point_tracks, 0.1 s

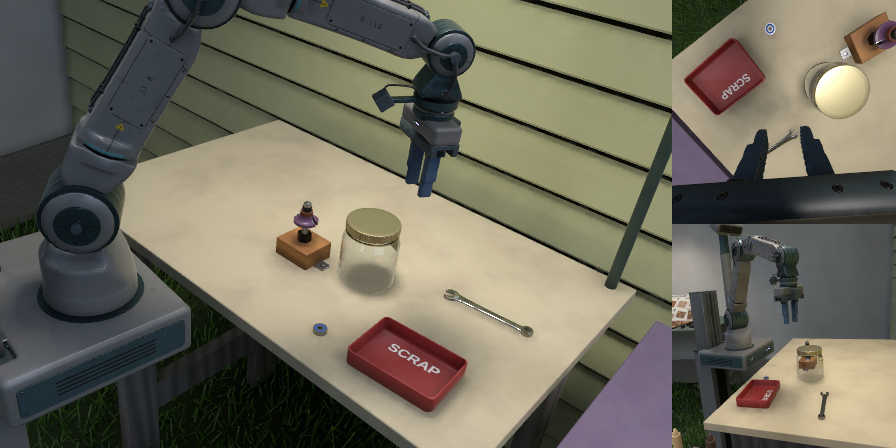R 135 -67 1084, -11 84 52, -36 -53 77, 34. Base. Camera 763, 11 -85 -52
0: (431.7, 113.4, 1.021)
1: (425.4, 190.0, 1.063)
2: (410.4, 174.1, 1.104)
base: (0.000, 0.000, 0.000)

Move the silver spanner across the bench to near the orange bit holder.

0: (461.4, 121.4, 1.038)
1: (451.9, 196.5, 1.079)
2: (441.4, 180.4, 1.124)
